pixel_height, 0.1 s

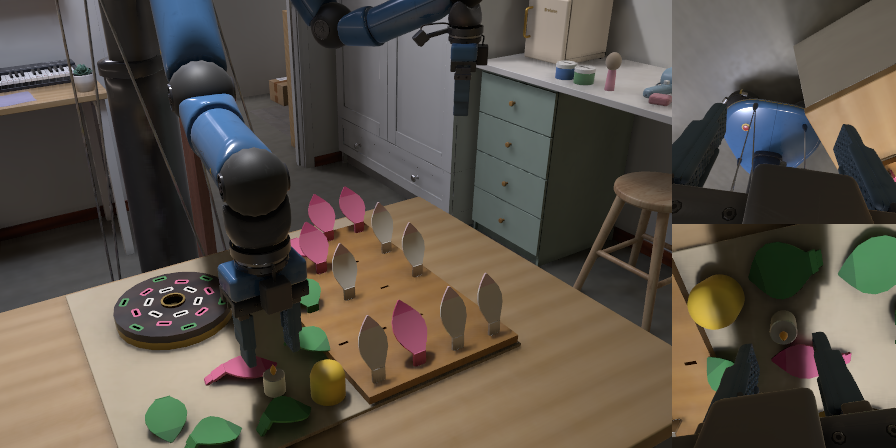R -98 503 660, 0 100 1, -87 0 -48, 48. L 244 390 1303, 0 100 0, -19 0 -98, 94. Base. Camera 581, -1 45 89, 100 3 0

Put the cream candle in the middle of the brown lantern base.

R271354064499499500500 L460101191
